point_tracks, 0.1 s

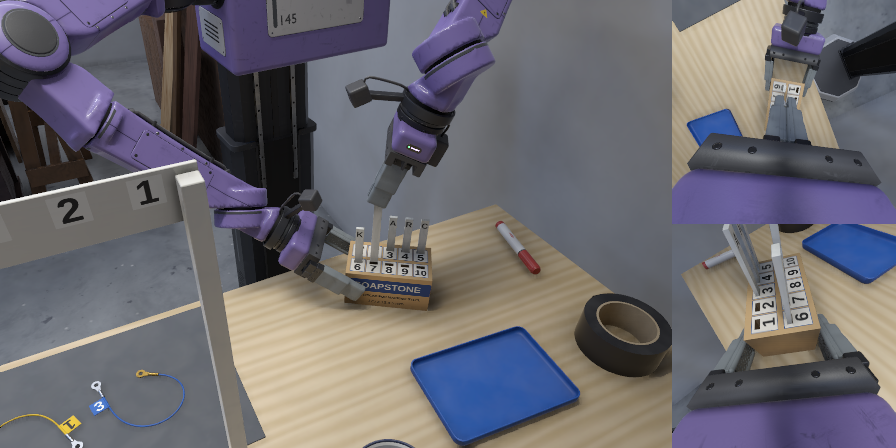R 33 74 822, 85 48 22, -12 59 -80, 82. L 61 -41 717, -36 72 59, 12 -59 79, 4. Camera 588, 2 -80 -60
0: (290.6, 234.1, 0.795)
1: (358.7, 249.4, 0.863)
2: (352.8, 292.0, 0.781)
10: (417.7, 121.4, 0.646)
11: (379.2, 189.0, 0.727)
12: (378.3, 198.4, 0.707)

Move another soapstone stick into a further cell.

0: (290.6, 234.2, 0.795)
1: (358.6, 250.5, 0.860)
2: (353.1, 290.8, 0.783)
10: (417.4, 122.2, 0.647)
11: (379.0, 190.2, 0.726)
12: (378.2, 198.2, 0.710)
